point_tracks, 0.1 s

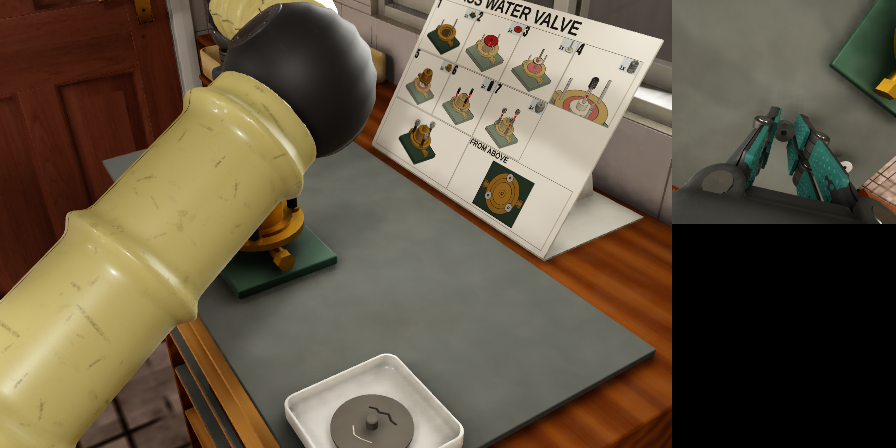R -128 -108 1054, 5 84 54, -68 42 -60, 21. Camera 1405, -5 -84 -53
0: (244.1, 80.9, 0.990)
1: (262.9, 149.3, 1.066)
2: (243.3, 158.6, 1.042)

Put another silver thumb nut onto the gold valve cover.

0: (247.6, 63.6, 0.945)
1: (259.3, 138.3, 1.017)
2: (254.0, 143.9, 1.001)
